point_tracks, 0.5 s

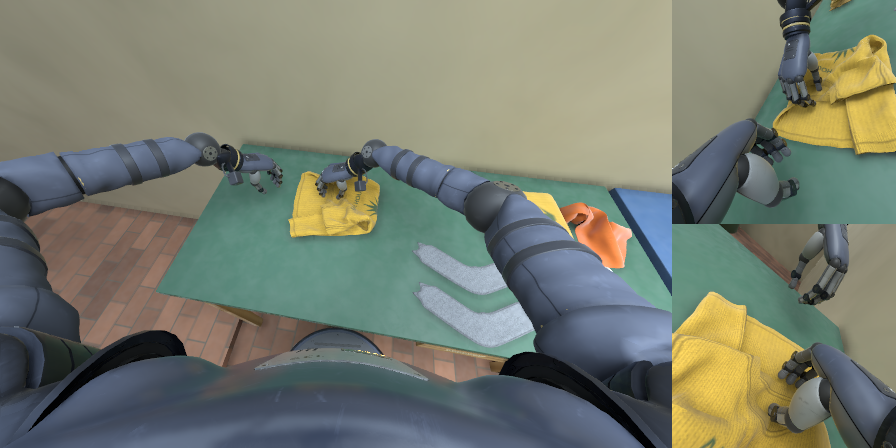R -16 -100 763, -8 51 86, -97 -22 4, 35, tips 15 22 124, 21 72 125, 4 72 125, -13 73 122, -28 75 110. L -204 -117 697, 3 51 86, -77 56 -31, 30, tips 15 -24 125, 21 -69 125, 4 -69 125, -12 -70 121, -28 -71 110. Base. Head 3 58. Camera 1414, 0 -53 -85
0: (332.7, 168.3, 0.660)
1: (338.1, 195.5, 0.762)
2: (322.4, 192.0, 0.764)
3: (0.015, 0.022, 0.124)
4: (0.021, 0.072, 0.125)
5: (0.004, 0.072, 0.125)
6: (-0.013, 0.073, 0.122)
7: (-0.028, 0.075, 0.110)
10: (256.5, 155.9, 0.594)
11: (262.4, 189.6, 0.690)
12: (276.2, 181.4, 0.705)
13: (0.015, -0.024, 0.125)
14: (0.021, -0.069, 0.125)
15: (0.004, -0.069, 0.125)
16: (-0.012, -0.070, 0.121)
17: (-0.028, -0.071, 0.110)
base: (0.000, 0.000, 0.000)
head: (0.052, 1.014)

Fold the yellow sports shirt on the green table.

0: (334.6, 169.1, 0.662)
1: (338.0, 195.7, 0.763)
2: (325.9, 193.0, 0.765)
3: (0.015, 0.029, 0.124)
4: (0.021, 0.067, 0.125)
5: (0.004, 0.066, 0.125)
6: (-0.013, 0.066, 0.122)
7: (-0.027, 0.068, 0.109)
10: (256.5, 155.8, 0.595)
11: (262.4, 189.6, 0.690)
12: (276.1, 181.4, 0.705)
13: (0.015, -0.025, 0.125)
14: (0.021, -0.070, 0.125)
16: (-0.012, -0.069, 0.121)
head: (0.049, 1.014)
